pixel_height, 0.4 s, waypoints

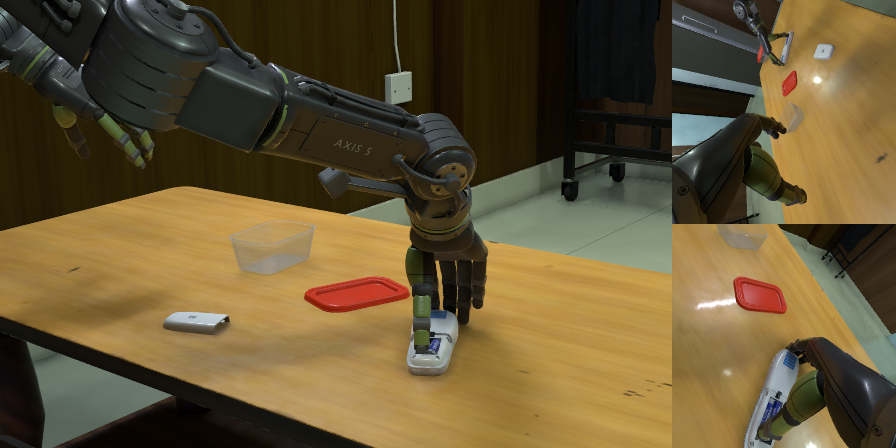R 90 412 1096, -2 100 -9, 22 10 97, 96, tips 16 -17 121, 22 112 121, 4 111 123, -12 105 122, -28 103 103. L -307 274 1426, 27 86 43, -85 1 52, 88, tips 15 5 124, 24 -98 126, 6 -98 125, -10 -41 66, -21 -39 60. Camera 430, -1 26 97, 100 3 0

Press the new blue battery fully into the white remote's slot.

R431320025501500501500t498494496i500508495m500508495r500510495l500509494 L111152155500500500501t500501500i500500500m500500500r500500500l500500500
